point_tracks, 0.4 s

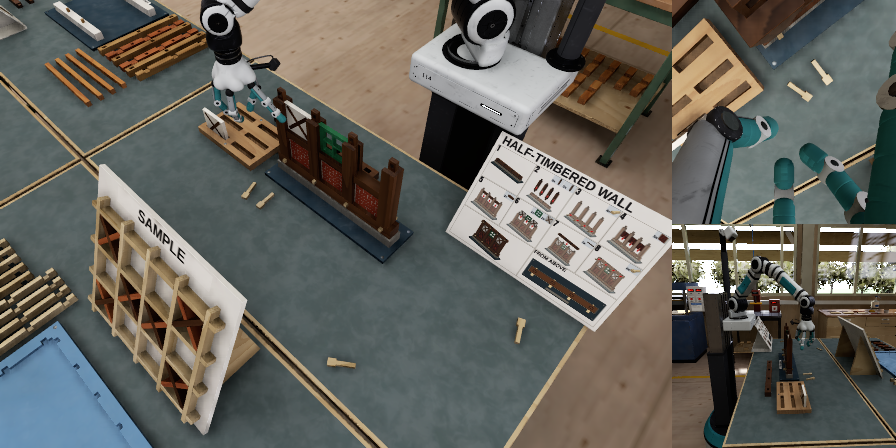R -235 -285 1138, 4 61 80, -69 59 -42, 28, tips 0 -22 146, 112 -36 130, 13 18 147, -13 18 146, -113 -36 129. Base. Camera 1007, -1 -59 -81
0: (231.1, 68.2, 1.042)
1: (248.9, 105.5, 1.148)
2: (234.1, 114.7, 1.128)
3: (0.000, -0.022, 0.146)
4: (0.112, -0.036, 0.130)
5: (0.013, 0.018, 0.147)
6: (-0.013, 0.018, 0.146)
7: (-0.113, -0.036, 0.129)
base: (0.000, 0.000, 0.000)

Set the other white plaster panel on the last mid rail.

0: (210.9, 68.7, 1.124)
1: (229.6, 103.0, 1.230)
2: (215.3, 111.8, 1.210)
4: (0.113, -0.037, 0.129)
6: (-0.013, 0.018, 0.147)
7: (-0.112, -0.036, 0.130)
